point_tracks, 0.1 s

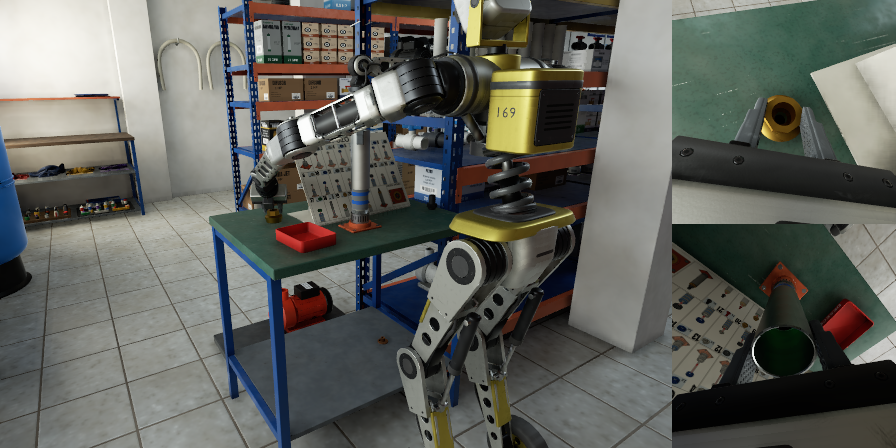R 73 -257 1315, 2 95 30, -6 30 -95, 59. L -211 -50 1458, 0 47 88, 100 -2 1, 39. Base. Camera 426, -2 -95 -30
0: (359.1, 96.9, 1.279)
1: (359.2, 136.8, 1.352)
2: (359.0, 139.7, 1.278)
10: (267.1, 189.0, 1.352)
11: (280.9, 208.0, 1.458)
12: (263.3, 208.3, 1.457)
base: (0.000, 0.000, 0.000)

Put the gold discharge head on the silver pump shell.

0: (359.0, 109.9, 1.290)
1: (359.2, 149.0, 1.358)
2: (359.0, 152.0, 1.294)
10: (267.1, 188.8, 1.351)
11: (280.1, 207.9, 1.458)
12: (264.0, 208.1, 1.457)
